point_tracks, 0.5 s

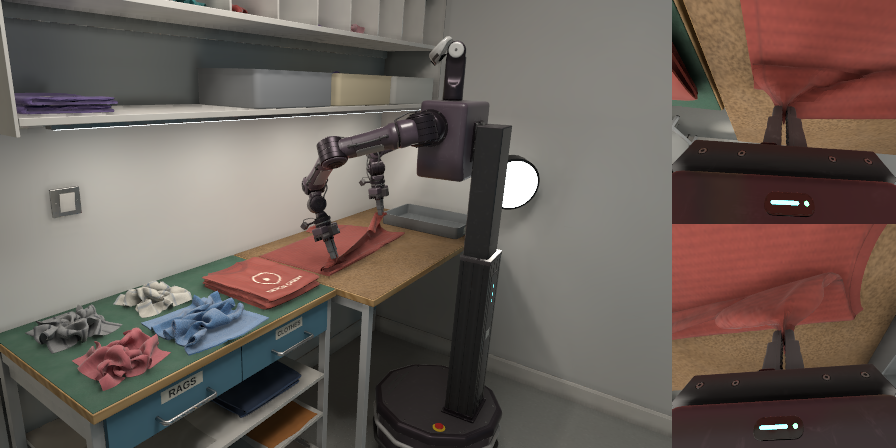R 208 -53 2308, 12 98 18, 55 -22 81, 3. L -7 121 1916, 32 95 3, 55 -21 81, 5. Base. Camera 1517, 3 -96 -28
0: (377.2, 186.0, 2.286)
1: (378.6, 212.1, 2.299)
2: (381.0, 211.1, 2.318)
10: (323.1, 224.9, 1.913)
11: (334.9, 253.5, 1.926)
12: (331.3, 255.2, 1.906)
base: (0.000, 0.000, 0.000)

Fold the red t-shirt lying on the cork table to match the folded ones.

0: (389.6, 182.2, 2.246)
1: (391.2, 208.7, 2.259)
2: (393.3, 207.8, 2.276)
10: (330.5, 223.9, 1.892)
11: (342.6, 252.7, 1.906)
12: (338.7, 254.5, 1.885)
